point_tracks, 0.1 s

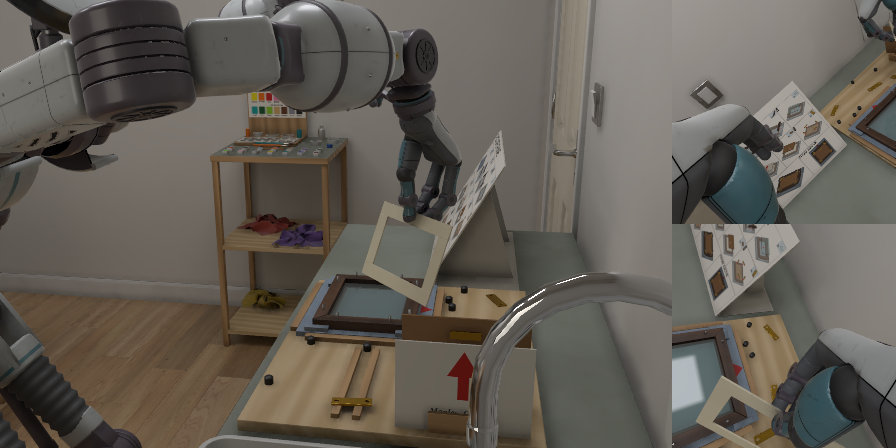R 129 -20 1195, -24 96 12, 83 14 54, 0, tips 22 49 152, 30 66 154, 6 67 154. L 20 -281 1643, 2 96 29, -90 -11 42, 119, tips 21 14 152, 30 -130 154, 6 -130 154. Base. Camera 574, -2 -96 -29
0: (433.6, 138.7, 1.181)
1: (409.8, 210.0, 1.190)
2: (419.3, 211.8, 1.201)
3: (0.022, 0.049, 0.152)
4: (0.030, 0.066, 0.154)
5: (0.006, 0.067, 0.154)
10: (343.3, 41.6, 1.608)
11: (316.4, 95.7, 1.673)
12: (372.9, 98.1, 1.614)
13: (0.021, 0.014, 0.152)
14: (0.030, -0.130, 0.154)
15: (0.006, -0.130, 0.154)
base: (0.000, 0.000, 0.000)

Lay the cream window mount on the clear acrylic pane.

0: (429.9, 136.9, 1.210)
1: (400.4, 204.2, 1.221)
2: (410.7, 207.3, 1.230)
3: (0.023, 0.067, 0.146)
4: (0.030, 0.055, 0.150)
5: (0.007, 0.062, 0.151)
10: (343.1, 41.7, 1.609)
11: (316.3, 95.9, 1.673)
12: (372.7, 98.2, 1.615)
13: (0.021, 0.013, 0.152)
